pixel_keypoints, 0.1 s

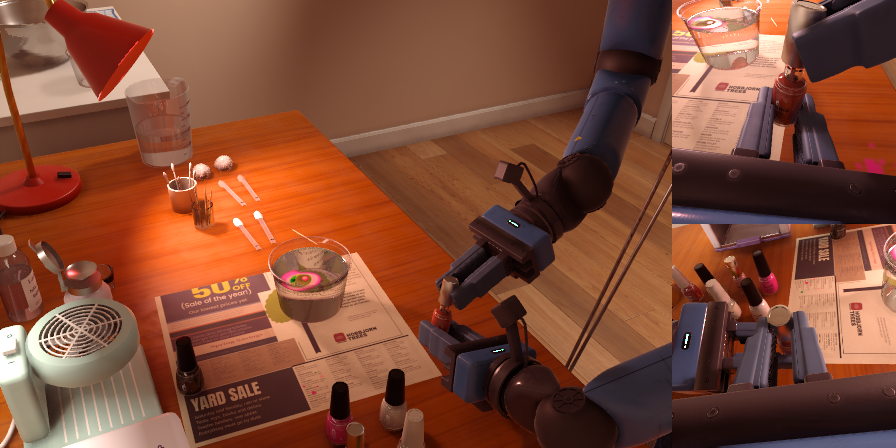R 145 81 797, -77 60 -20, -52 -42 74, 18. L 128 136 818, -46 -27 85, 89 -7 46, 22. Camera 1362, 0 -84 -55

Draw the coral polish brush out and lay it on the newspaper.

R689496494628594497611575491 L665726500610657497591662503
